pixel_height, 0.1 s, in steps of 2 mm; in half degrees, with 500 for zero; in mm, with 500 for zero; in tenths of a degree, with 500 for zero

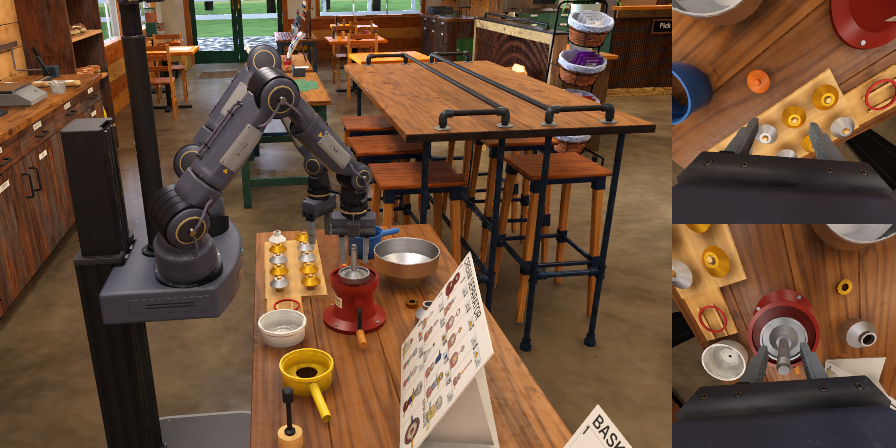R 36 681 1487, 0 100 0, 100 0 -7, 45. L -58 720 1734, 0 100 0, -55 0 -83, 72. Base. Camera 1602, -1 37 93, 100 2 0

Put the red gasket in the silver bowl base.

R353255463 L319234441500500500500 B500500500
